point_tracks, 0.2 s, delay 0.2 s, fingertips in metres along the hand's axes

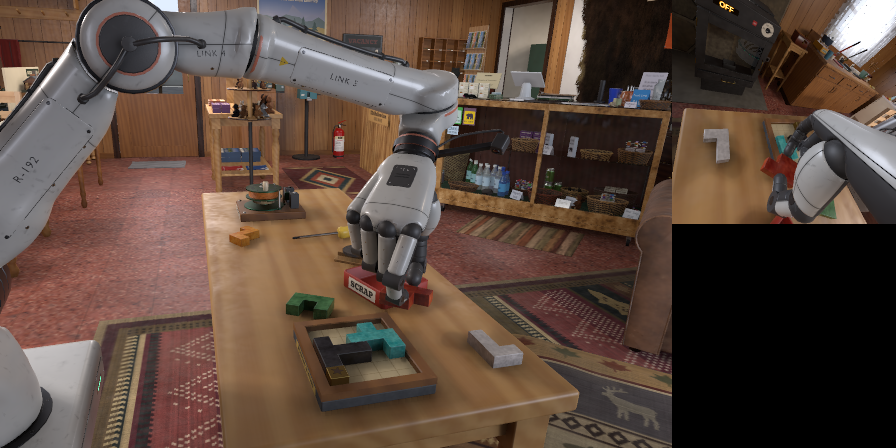R 96 99 680, -1 95 31, -43 27 -86, 21, tips 24 37 155, 25 94 156, 9 63 89, -14 60 80, -31 59 73. Base. Camera 361, 3 -95 -31
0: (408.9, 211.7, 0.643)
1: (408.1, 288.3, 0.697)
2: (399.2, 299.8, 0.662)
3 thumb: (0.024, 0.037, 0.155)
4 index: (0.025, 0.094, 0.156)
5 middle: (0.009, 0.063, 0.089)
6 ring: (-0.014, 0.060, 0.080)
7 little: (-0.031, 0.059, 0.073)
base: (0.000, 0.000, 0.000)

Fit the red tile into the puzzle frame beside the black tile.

0: (382.9, 207.4, 0.622)
1: (384.2, 289.6, 0.668)
2: (372.6, 295.6, 0.649)
3 thumb: (0.026, 0.054, 0.148)
4 index: (0.027, 0.079, 0.149)
6 ring: (-0.015, 0.062, 0.079)
